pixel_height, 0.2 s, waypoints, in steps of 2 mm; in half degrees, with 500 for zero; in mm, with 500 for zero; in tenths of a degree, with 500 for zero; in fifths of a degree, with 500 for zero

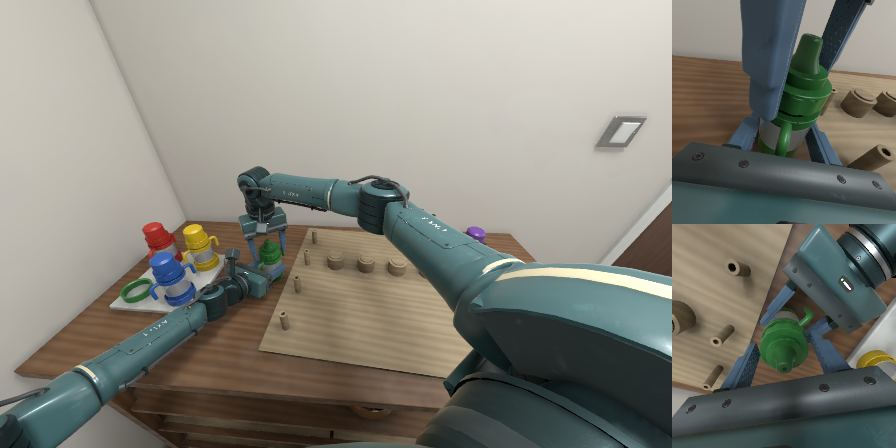R -189 418 487, -1 100 1, -87 -1 -49, 69. L -190 475 488, 38 30 87, 91 1 -41, 57. Base. Head -35 34. Camera 1338, 0 56 83, 100 0 0

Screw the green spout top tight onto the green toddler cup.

R268250460500501500460 L271264432500500500490 B500500500 E500500
